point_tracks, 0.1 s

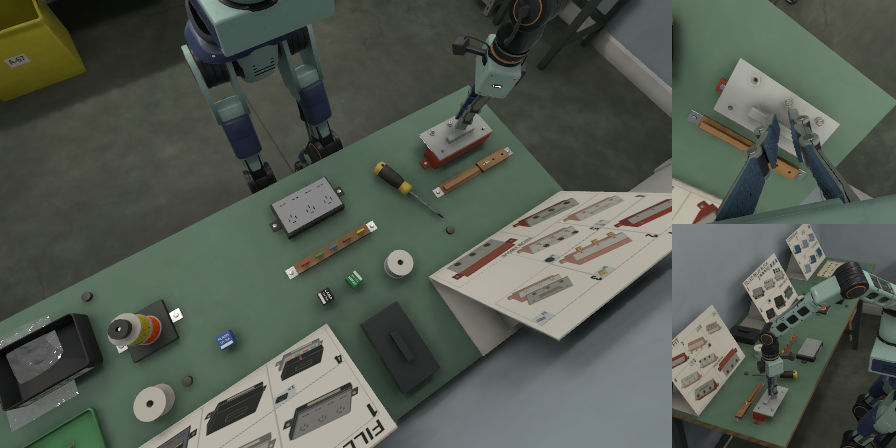R 303 -253 753, -5 33 94, 17 -93 33, 16. Base. Camera 701, 5 -33 -94
0: (487.7, 78.4, 0.640)
1: (462.1, 123.0, 0.747)
2: (462.6, 110.6, 0.759)
base: (0.000, 0.000, 0.000)

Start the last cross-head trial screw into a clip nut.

0: (495.5, 82.1, 0.634)
1: (471.3, 126.6, 0.741)
2: (466.2, 114.0, 0.753)
